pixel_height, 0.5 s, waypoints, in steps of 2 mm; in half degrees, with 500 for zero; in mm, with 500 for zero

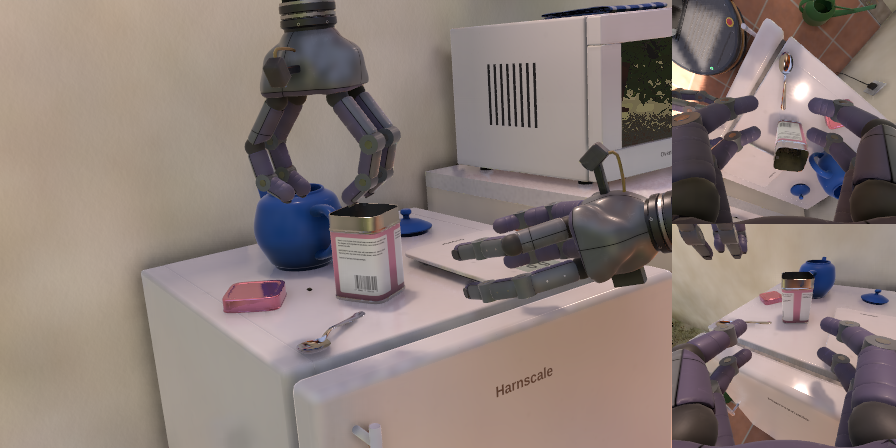R 156 252 830, -81 26 53, 55 0 84, 92, tips 22 -56 176, 22 56 176, -22 56 176, -22 -56 176. L -27 163 830, 0 100 1, -90 0 43, 58, tips 22 37 164, 22 -40 167, -22 -41 168, -22 41 168. Camera 1178, -2 23 97, 100 9 0

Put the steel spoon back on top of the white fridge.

R493255463500500500499t500500500i500499500m500500500r500500500 L316180516499500500510t500507510i500496507m500496506r500504507
